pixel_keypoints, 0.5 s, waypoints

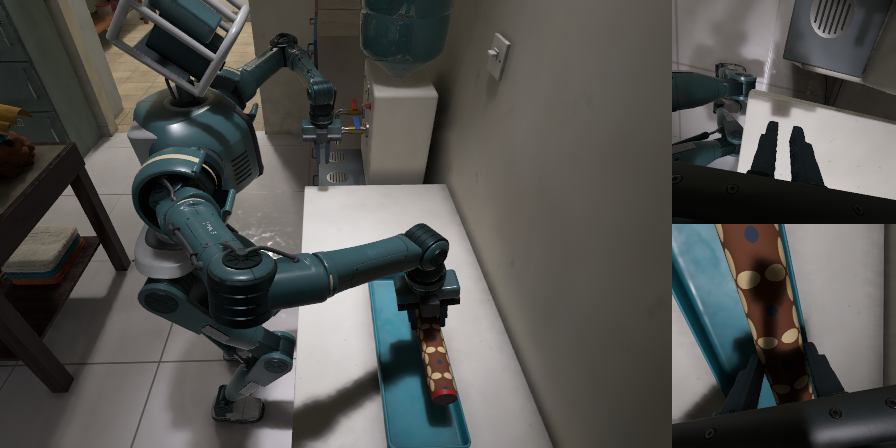R 180 191 787, 17 74 65, 99 -14 -10, 44. L -40 -197 1216, 0 75 66, 100 -2 2, 15. Base. Camera 752, 0 -76 -66

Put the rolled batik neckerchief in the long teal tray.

R583604503570664502600659503 L485348500 B500500500
